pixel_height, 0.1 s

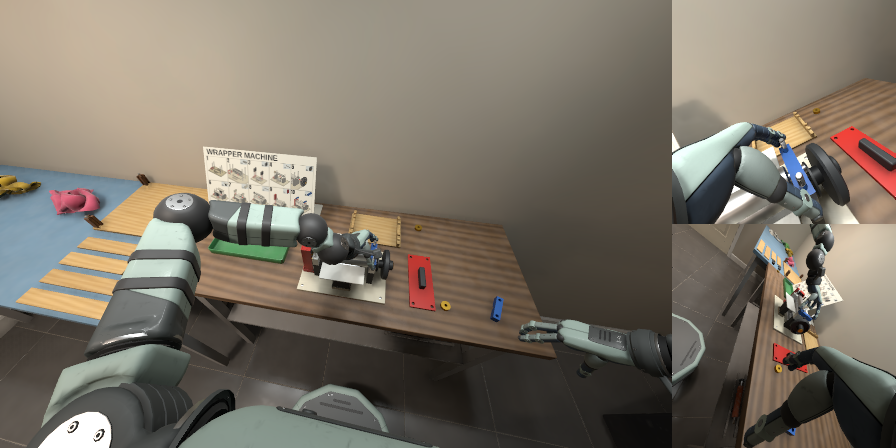R 429 506 101, -4 100 -3, -75 -1 67, 81, tips 13 -11 103, 20 89 104, 5 90 105, -9 34 56. L 107 545 369, 51 86 -5, -14 3 -99, 81, tips 13 9 104, 20 -88 105, 5 -88 105, -8 -34 55. Base. Camera 686, 0 75 66, 100 0 0

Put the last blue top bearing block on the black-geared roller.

R540339155493533509500t500501500i500500500m500500500r500500500 L364249162500507503500t500500500i500500500m500500500r500500499 B500500500
